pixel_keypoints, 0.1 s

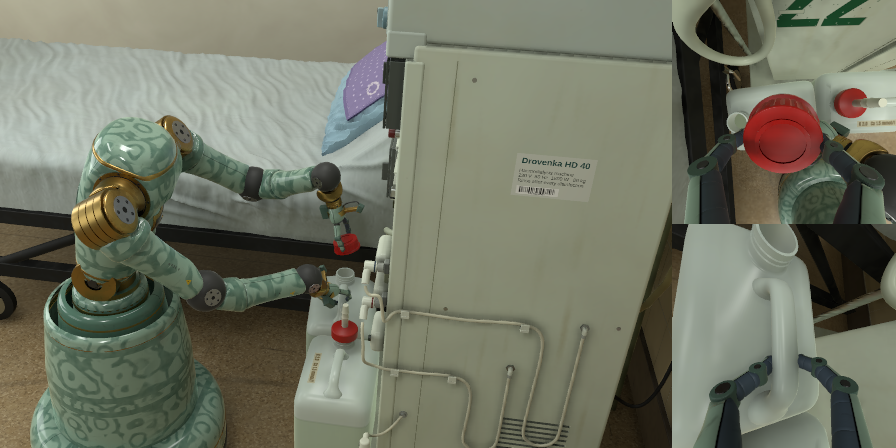R 14 189 1891, 45 37 81, 87 -40 -30, 12, tips 0 -10 96, 0 13 96. L 22 41 1828, 26 86 45, -25 51 -83, 50, tips 0 30 96, 0 -31 97. Camera 1441, 3 -85 -53

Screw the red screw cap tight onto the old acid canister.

R482591500501615499508611501t500525481i500464471 L500462518506536524512518516t500458478i500552458
